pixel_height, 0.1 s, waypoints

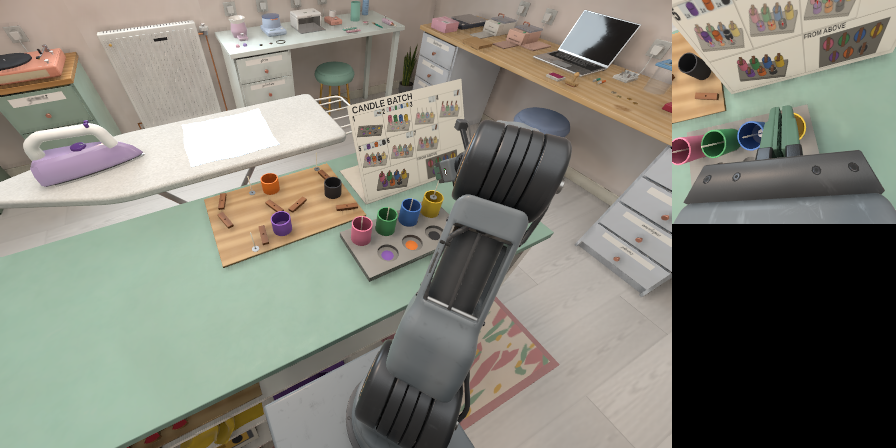R 284 519 656, -26 70 66, 93 0 37, 2. Base. Head -26 48. Camera 687, 0 74 67, 100 0 0

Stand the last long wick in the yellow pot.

R436184123500500500498 B500500500 E498499
